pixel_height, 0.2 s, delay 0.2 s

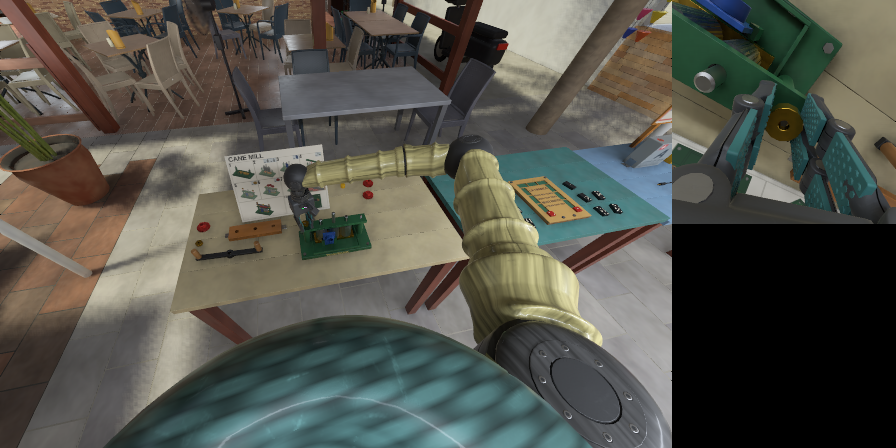R -123 706 576, 0 100 1, -88 0 -47, 26. Base. Head -17 51. Camera 842, 0 78 63, 100 0 0

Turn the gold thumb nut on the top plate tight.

R304222137500595501474 B500500500
